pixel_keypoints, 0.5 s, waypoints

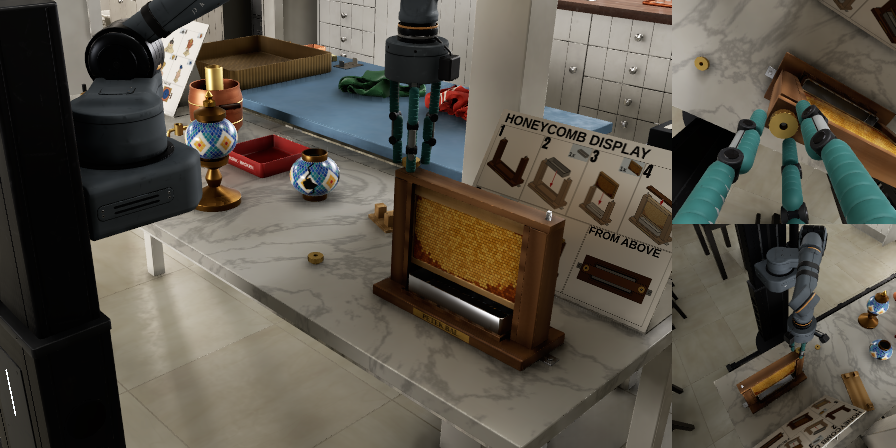R 127 -112 1284, -1 91 42, 92 -16 36, 39. Base. Camera 1424, 1 -91 -42

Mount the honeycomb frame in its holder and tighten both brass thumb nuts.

R577296501572410488574392513 B500500500
